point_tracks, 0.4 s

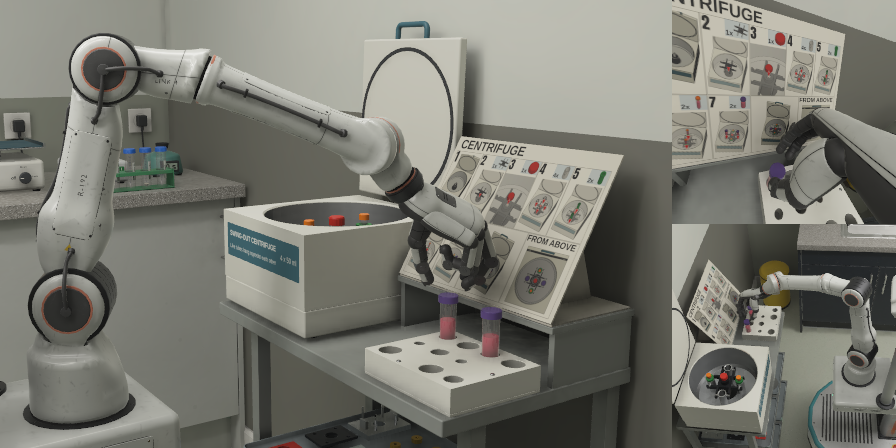R 192 88 1519, 1 85 52, 100 1 -3, 44, tips 21 34 176, 33 99 178, 9 100 178, -14 57 94, -30 56 84. Base. Camera 531, 0 -98 -19
0: (450.8, 214.4, 1.457)
1: (427.6, 274.1, 1.520)
2: (465.3, 274.7, 1.518)
3: (0.021, 0.034, 0.176)
4: (0.033, 0.099, 0.178)
5: (0.009, 0.100, 0.178)
6: (-0.014, 0.057, 0.094)
7: (-0.030, 0.056, 0.084)
base: (0.000, 0.000, 0.000)

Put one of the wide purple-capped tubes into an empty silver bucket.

0: (451.3, 218.6, 1.458)
1: (428.2, 278.0, 1.522)
2: (465.8, 278.7, 1.520)
3: (0.021, 0.033, 0.176)
6: (-0.014, 0.058, 0.094)
